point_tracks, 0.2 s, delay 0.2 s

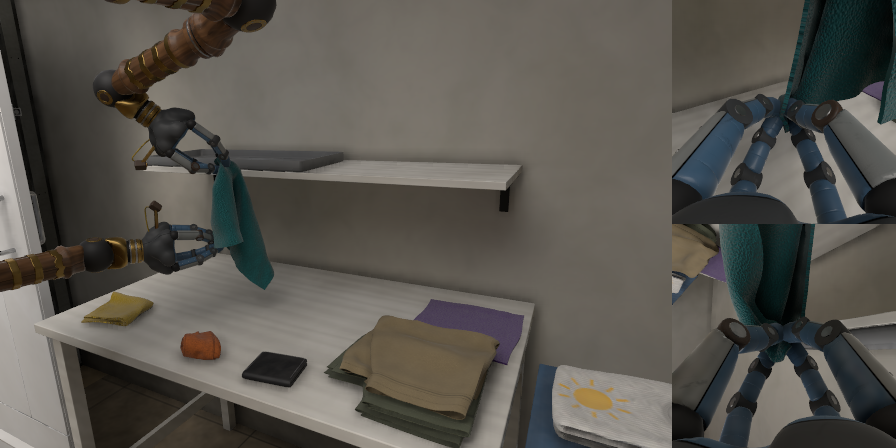R -289 -144 1113, 73 56 39, 21 -73 65, 6, tips 0 -11 178, 10 -2 177, 0 14 177, -20 2 179. L -321 52 1198, 88 -8 48, 36 -56 -75, 2, tips 0 10 180, 14 -2 181, 2 -11 180, -11 3 182. Base. Camera 545, -3 -97 -25
0: (176.0, 134.0, 1.067)
1: (216.3, 168.2, 1.105)
2: (220.2, 161.5, 1.122)
3: (0.000, -0.011, 0.178)
4: (0.010, -0.002, 0.177)
5: (0.000, 0.014, 0.177)
6: (-0.020, 0.002, 0.179)
10: (166.6, 247.0, 1.141)
11: (214.8, 240.3, 1.190)
12: (213.5, 244.6, 1.206)
13: (0.000, 0.010, 0.180)
14: (0.014, -0.002, 0.181)
15: (0.002, -0.011, 0.180)
16: (-0.011, 0.003, 0.182)
base: (0.000, 0.000, 0.000)

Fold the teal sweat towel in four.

0: (182.3, 135.2, 1.046)
1: (222.7, 168.6, 1.102)
2: (224.4, 163.4, 1.115)
3: (0.000, 0.002, 0.170)
4: (-0.010, 0.000, 0.164)
5: (0.000, -0.005, 0.165)
6: (0.003, 0.000, 0.165)
10: (163.4, 241.2, 1.141)
11: (212.0, 237.1, 1.188)
12: (210.8, 241.1, 1.203)
13: (0.000, -0.009, 0.169)
14: (-0.014, 0.000, 0.163)
15: (0.000, 0.015, 0.163)
16: (0.018, 0.000, 0.163)
